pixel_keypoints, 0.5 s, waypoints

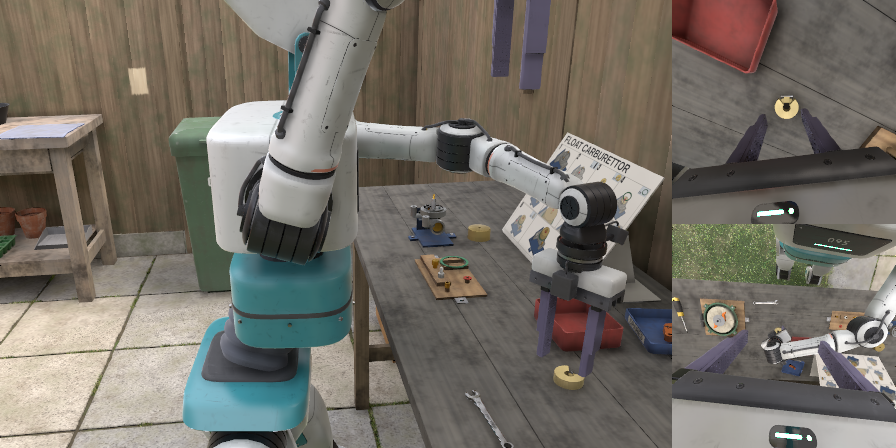R 243 -206 808, 2 94 35, -1 -35 94, 128. L 366 213 947, 1 93 36, 64 27 -72, 62. Base. Camera 1437, -2 -94 -35

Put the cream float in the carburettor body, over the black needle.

R683139500 L743596502757713501710680502 B500500500
